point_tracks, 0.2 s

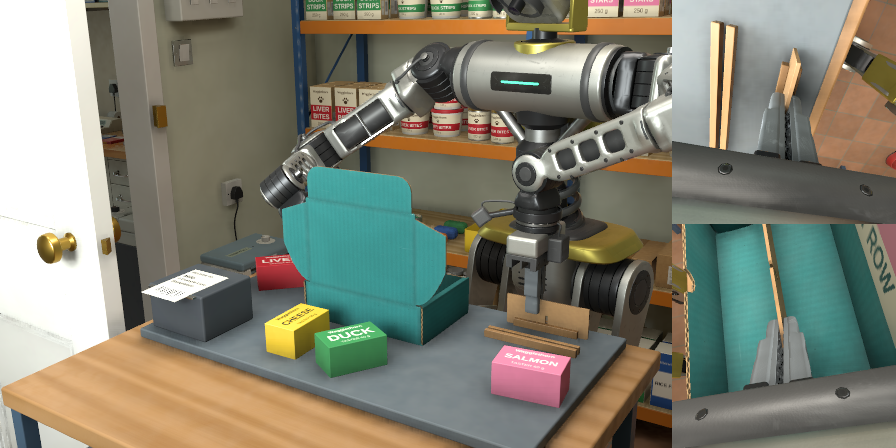R 33 100 1303, 60 78 -21, -59 25 -77, 2. L 301 122 1201, 4 96 29, 59 -25 77, 2. Base. Camera 1390, -4 -96 -29
0: (312.1, 226.9, 1.327)
1: (358.9, 281.3, 1.311)
2: (351.1, 285.5, 1.294)
10: (536.0, 227.5, 1.167)
11: (536.0, 300.6, 1.210)
12: (530.2, 305.4, 1.193)
base: (0.000, 0.000, 0.000)

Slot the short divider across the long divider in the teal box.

0: (311.9, 226.7, 1.327)
1: (358.3, 281.4, 1.310)
2: (351.4, 285.2, 1.295)
10: (535.2, 215.0, 1.163)
11: (535.1, 289.0, 1.205)
12: (529.6, 293.1, 1.190)
